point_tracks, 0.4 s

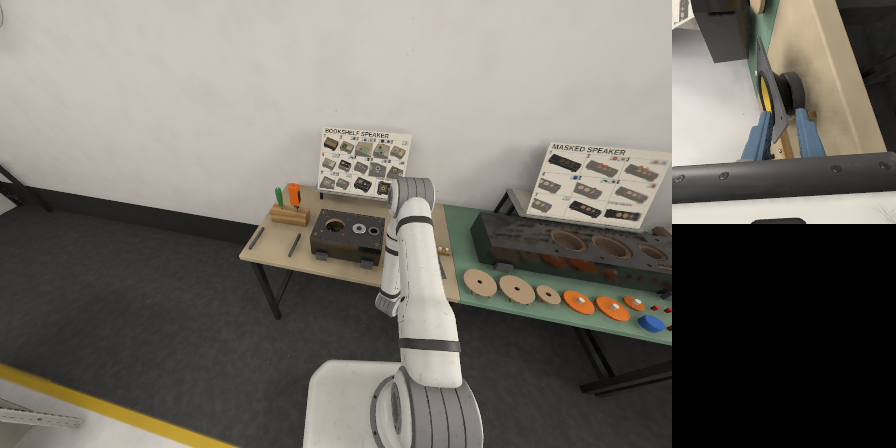R 326 209 886, 69 -21 70, -25 83 49, 24. Base. Head 2 44. Camera 816, 0 -72 -70
0: (402.9, 288.5, 0.803)
1: (419.7, 271.8, 0.876)
2: (414.9, 279.9, 0.897)
base: (0.000, 0.000, 0.000)
head: (0.035, 0.773)

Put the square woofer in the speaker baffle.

0: (405.4, 286.3, 0.816)
1: (421.8, 270.1, 0.889)
2: (417.0, 278.1, 0.911)
